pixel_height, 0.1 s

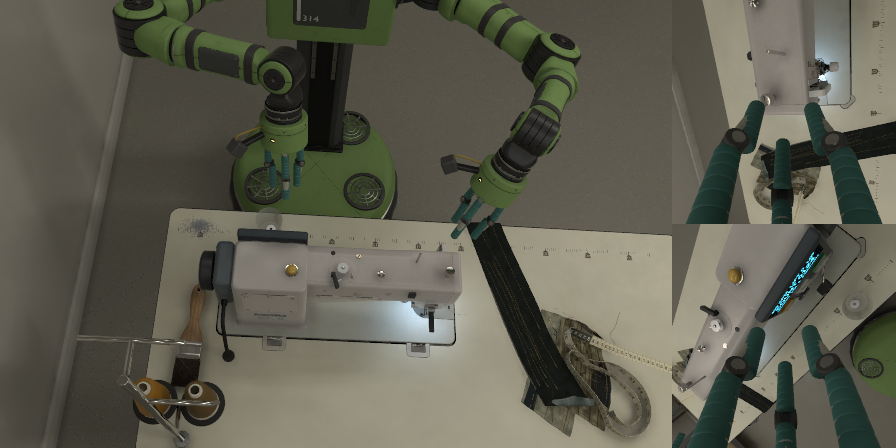R -18 1093 596, 3 91 -42, -90 21 38, 37. L 309 1097 521, -33 88 -34, -31 24 92, 40. Camera 1411, 6 90 43, 100 -7 0

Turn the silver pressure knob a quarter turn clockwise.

R284183318 L466213330501500500500
